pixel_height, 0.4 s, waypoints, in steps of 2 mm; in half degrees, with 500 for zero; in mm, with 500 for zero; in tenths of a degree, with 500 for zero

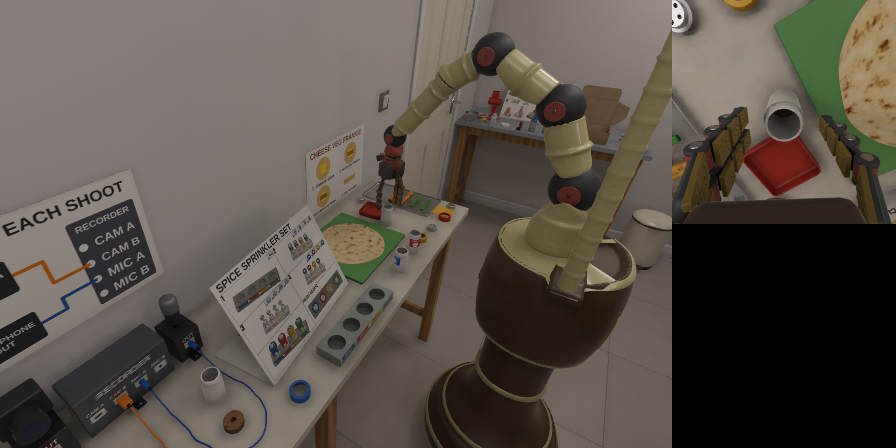R 218 734 1281, 0 100 0, -86 0 -51, 77. Base. Camera 1695, 1 55 84, 100 -1 0

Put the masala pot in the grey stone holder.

R387207469500500500486 B500500500
